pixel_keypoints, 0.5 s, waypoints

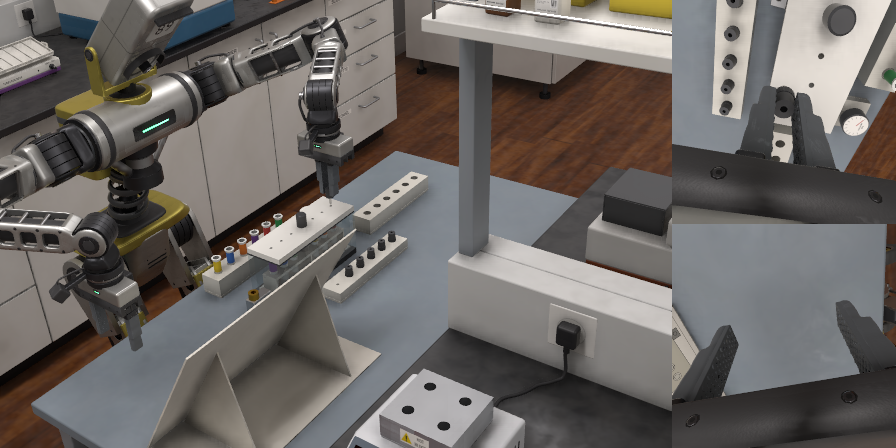R -387 197 1587, 6 86 51, -79 -27 55, 80. L -14 -75 1857, 7 86 50, -79 -25 55, 15. Base. Camera 1071, -7 -86 -51

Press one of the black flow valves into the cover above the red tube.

R271580500304678499265648501 L488367530487440528497445530 B500500500
